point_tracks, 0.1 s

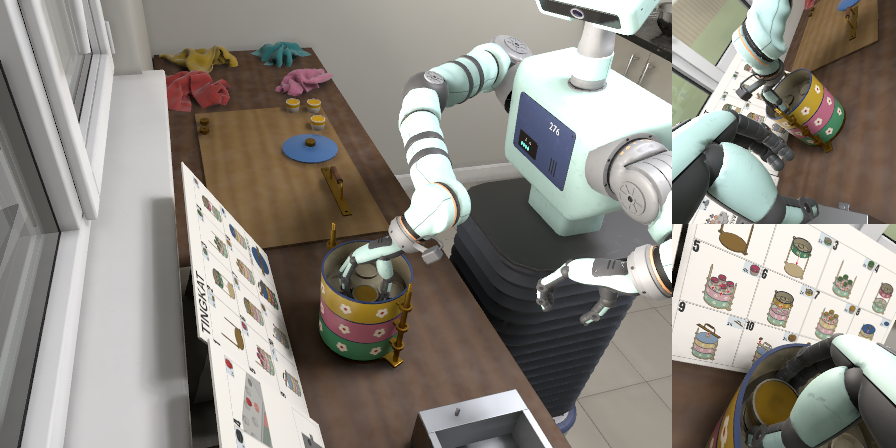R 48 120 891, -11 92 38, -97 -17 15, 42, tips 14 10 105, 18 64 105, 4 65 105. L 318 116 720, -13 75 65, 86 41 -31, 38, tips 13 -14 104, 18 -65 105, 4 -65 105. Base. Camera 796, 5 -78 -62
0: (372.7, 229.3, 0.846)
1: (381.2, 297.6, 0.887)
2: (345.5, 290.5, 0.896)
3: (0.014, 0.010, 0.105)
4: (0.018, 0.064, 0.105)
5: (0.004, 0.065, 0.105)
10: (607.8, 244.9, 0.641)
11: (588.2, 317.9, 0.711)
12: (546.4, 298.4, 0.729)
13: (0.013, -0.014, 0.104)
14: (0.018, -0.065, 0.105)
15: (0.004, -0.065, 0.105)
base: (0.000, 0.000, 0.000)

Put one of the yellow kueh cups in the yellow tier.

0: (374.0, 220.5, 0.834)
1: (383.9, 290.4, 0.875)
2: (345.0, 282.8, 0.885)
3: (0.014, 0.007, 0.105)
4: (0.018, 0.067, 0.105)
5: (0.004, 0.068, 0.105)
10: (607.9, 245.0, 0.641)
11: (588.3, 318.0, 0.711)
12: (546.4, 298.4, 0.729)
